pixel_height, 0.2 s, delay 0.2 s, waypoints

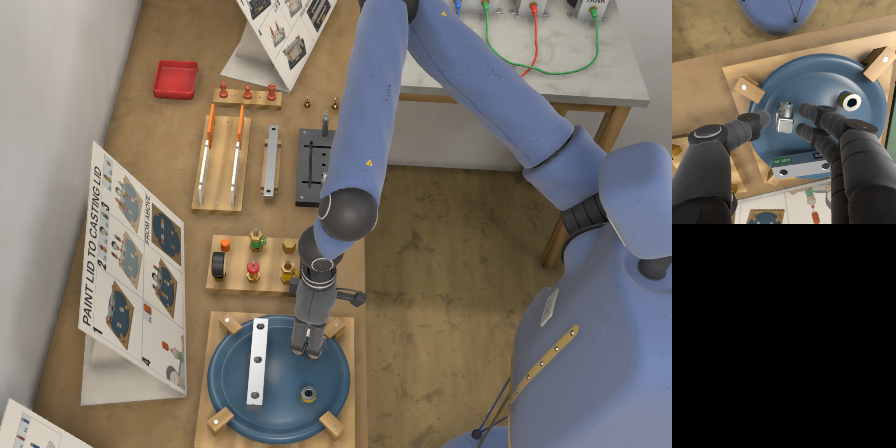R 50 1298 801, 0 100 -1, -26 0 -97, 34, tips 0 -29 177, 15 28 178, -15 28 178. Base. Camera 1389, 5 77 64, 100 -7 0

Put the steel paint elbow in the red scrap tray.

R313333092500500500494t500505500i500496500m500495500 B500500500
